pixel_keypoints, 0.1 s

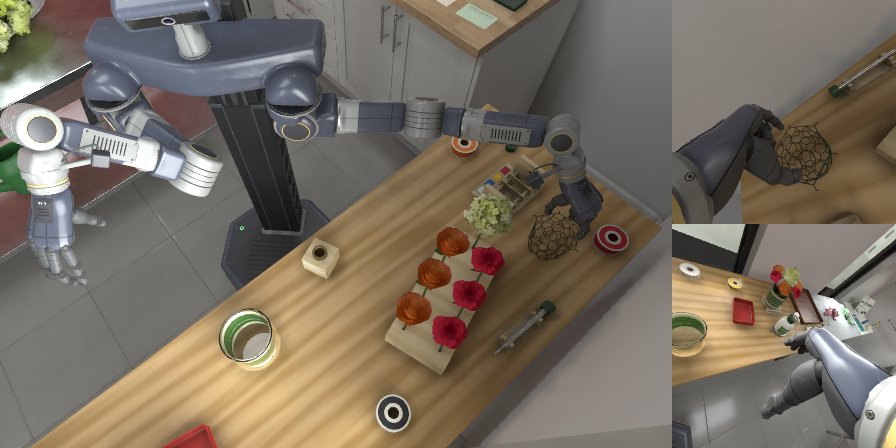R -452 48 806, 6 47 88, -9 88 -47, 96, tips 15 -12 123, 21 106 124, 4 106 125, -13 107 122, -28 104 102. L 540 -1 1038, 6 47 88, -61 -68 41, 48, tips 15 -4 125, 15 -90 126, 6 -44 75, -10 -40 66, -22 -39 59. Base. Camera 1938, -6 -47 -88

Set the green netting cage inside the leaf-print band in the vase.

R214490500265496500243581500 L743465519710488518735519516t500500500i500500500m501500500r500500500l500500500 B500500500
